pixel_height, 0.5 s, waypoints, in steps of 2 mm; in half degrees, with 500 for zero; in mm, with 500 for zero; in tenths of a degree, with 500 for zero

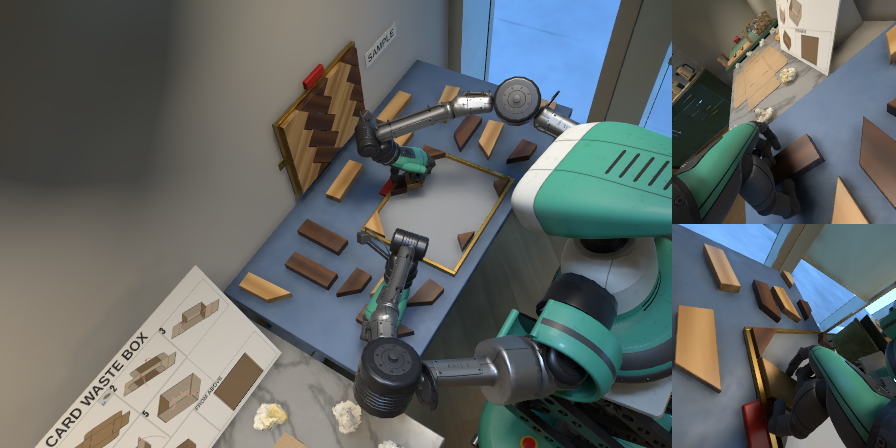R 28 1169 958, -1 100 0, 98 1 20, 22, tips 17 21 107, 17 72 108, 6 45 63, -10 43 56, -22 42 51. L -68 1180 563, 0 100 -1, 58 1 81, 29, tips 16 -16 107, 16 -78 107, 6 -44 74, -10 -40 66, -21 -39 60. Base. Camera 1990, -12 81 58, 99 14 0

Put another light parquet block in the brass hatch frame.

R412178411500500500502t500498500i499502500m500500500r500500500l501499501 L381324405500500500491t501495499i501508500m500500500r500500501l500501500 B500500500
